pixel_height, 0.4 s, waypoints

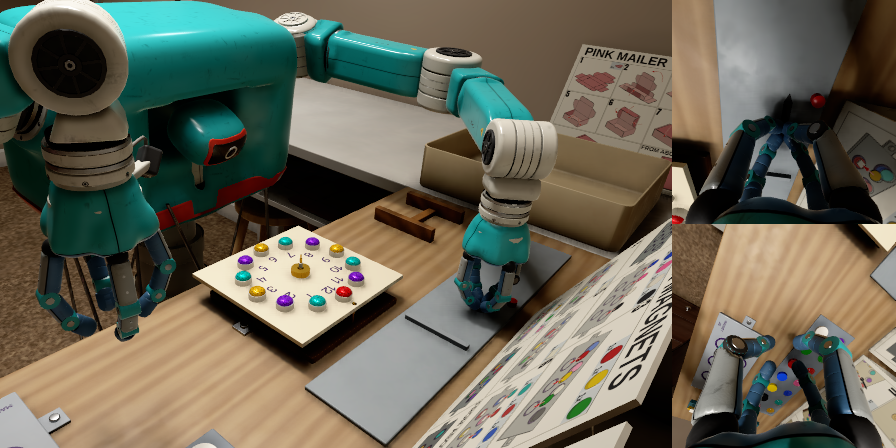R -172 282 362, 0 100 1, 61 1 -79, 31, tips 0 -22 123, 22 0 123, 0 22 123, -22 0 123. L 222 399 577, 0 100 0, 97 0 26, 2, tips 0 6 121, 9 0 122, 0 -10 122, -9 0 121. Base. Camera 419, 3 46 89, 100 -6 0

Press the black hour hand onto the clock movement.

R115312138500500500501t500500500i500500500m500500500r500500500 L482293031500502500498t500486490i475500482m500526482r523500483 B500500500
